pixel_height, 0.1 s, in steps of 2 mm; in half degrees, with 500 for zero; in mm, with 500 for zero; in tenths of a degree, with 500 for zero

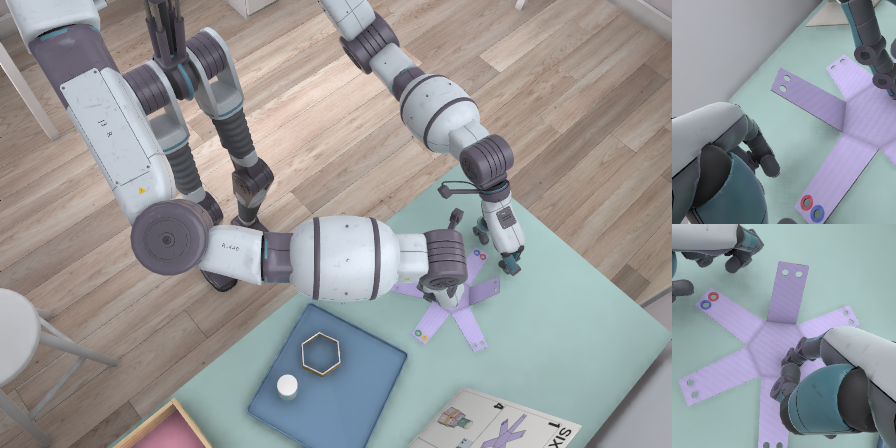R 232 1074 441, -41 82 40, 72 56 -41, 0, tips 44 96 117, 41 138 149, 7 50 80. L 426 1115 528, 14 99 1, -48 6 87, 29, tips 24 -24 133, 24 -92 135, 9 -54 93. Base. Camera 1932, 5 88 47, 100 -6 0

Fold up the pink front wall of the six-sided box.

R414280426501500503500t500501500i500506497m500500500 L493256403500500500501t500500500i500500500m500500500 B500500500
